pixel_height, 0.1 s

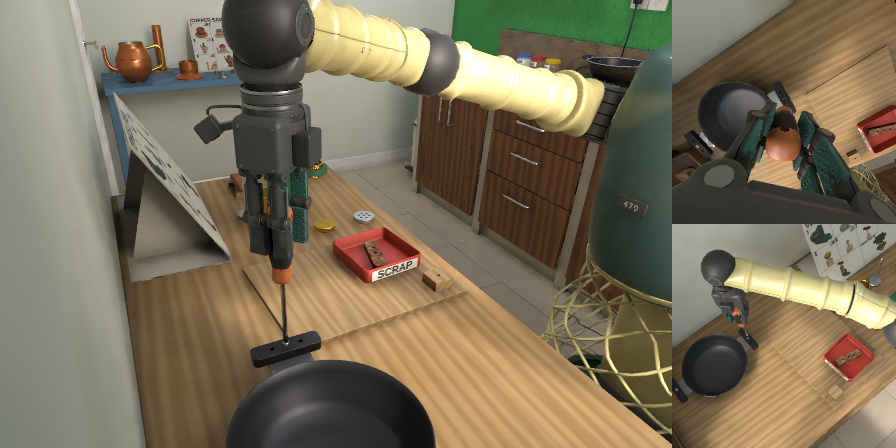R -65 282 514, 0 100 0, 36 0 93, 31. Base. Camera 531, 0 46 89, 100 0 0

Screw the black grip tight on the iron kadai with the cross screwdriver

R279234247501548501490 B500500500
